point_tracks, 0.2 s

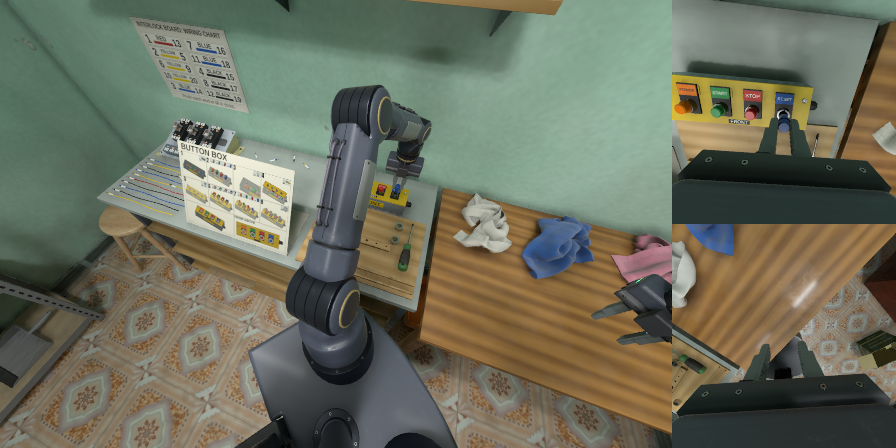R 535 197 466, 0 57 82, 44 74 -51, 39. L 222 -139 866, 0 57 82, 94 28 -20, 16. Base. Head 60 55. Camera 1533, 0 -57 -82
0: (687.7, 308.1, 0.367)
1: (597.6, 311.1, 0.481)
2: (629.1, 340.5, 0.451)
10: (405.0, 157.6, 0.767)
11: (402.1, 185.4, 0.862)
12: (392.2, 182.9, 0.869)
base: (0.000, 0.000, 0.000)
head: (1.043, 0.964)

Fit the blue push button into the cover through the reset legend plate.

0: (687.7, 308.1, 0.367)
1: (597.7, 311.1, 0.481)
2: (629.1, 340.5, 0.451)
10: (404.4, 158.8, 0.772)
11: (400.8, 186.1, 0.867)
12: (392.5, 184.1, 0.873)
